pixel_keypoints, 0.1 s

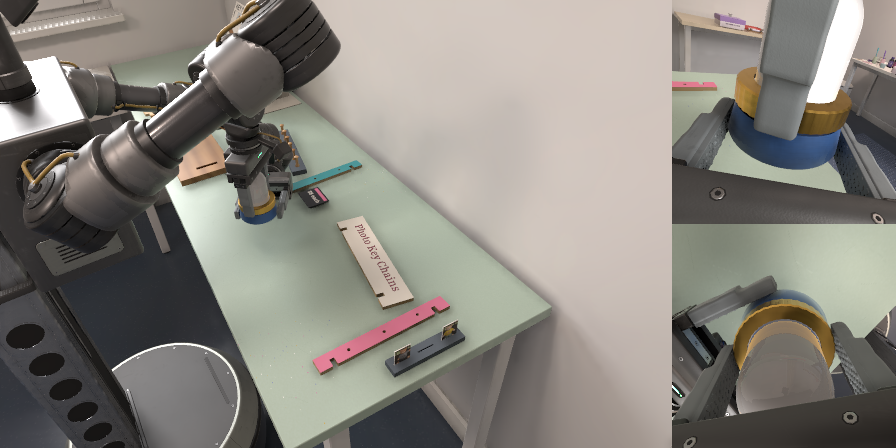R -163 -52 975, 6 78 63, -26 62 -74, 75. L -162 -25 997, -6 63 -77, -100 1 8, 79. Camera 710, -6 -77 -63

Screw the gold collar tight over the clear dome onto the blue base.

R410385500436446490404478510 L432433499401481499444480500
